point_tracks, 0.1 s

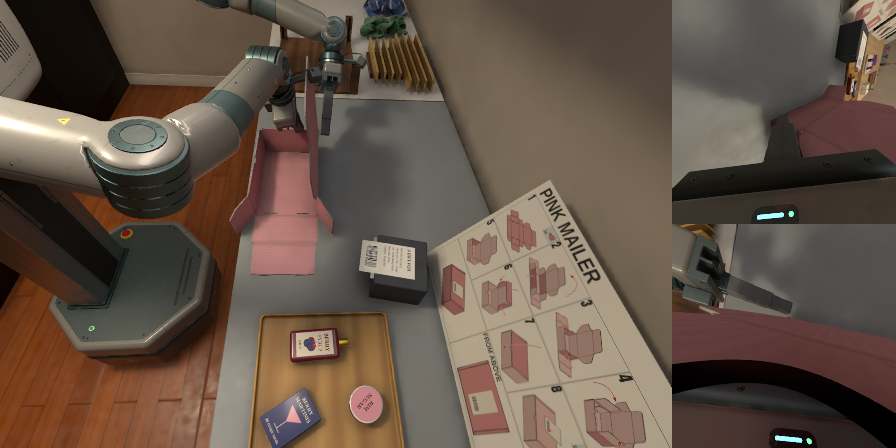R -101 -261 873, 12 16 98, 8 98 -17, 0. L -31 -267 923, -10 99 14, 15 15 -98, 0. Base. Camera 660, 6 -58 -81
0: (285.6, 103.5, 0.755)
1: (297.5, 123.2, 0.875)
2: (298.0, 130.1, 0.871)
10: (328.2, 86.3, 0.906)
11: (324.7, 129.5, 0.913)
12: (323.9, 130.4, 0.933)
base: (0.000, 0.000, 0.000)

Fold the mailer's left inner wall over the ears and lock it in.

0: (286.3, 109.7, 0.769)
1: (297.9, 129.5, 0.888)
2: (298.3, 136.2, 0.884)
10: (314.6, 81.3, 0.915)
11: (312.5, 124.4, 0.925)
12: (312.2, 125.3, 0.944)
